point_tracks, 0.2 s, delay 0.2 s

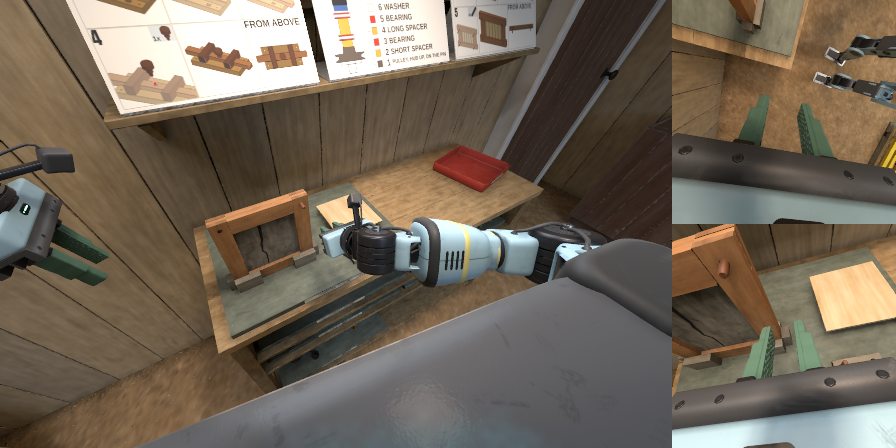R -15 12 630, -42 -18 89, 88 -34 34, 24. L -349 60 357, 20 60 77, 51 61 -61, 34. Base. Head -20 45. Camera 659, 0 -71 -71
0: (351.7, 238.5, 0.523)
1: (321.6, 230.6, 0.623)
2: (336.7, 224.7, 0.638)
10: (-14.8, 211.5, 0.264)
11: (91.6, 278.2, 0.341)
12: (94.7, 251.6, 0.373)
base: (0.000, 0.000, 0.000)
head: (-0.349, 0.784)

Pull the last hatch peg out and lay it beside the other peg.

0: (345.6, 250.3, 0.510)
1: (312.3, 227.4, 0.594)
2: (328.3, 221.2, 0.609)
10: (-15.1, 211.5, 0.264)
11: (91.5, 278.2, 0.340)
12: (94.6, 251.6, 0.373)
head: (-0.347, 0.784)
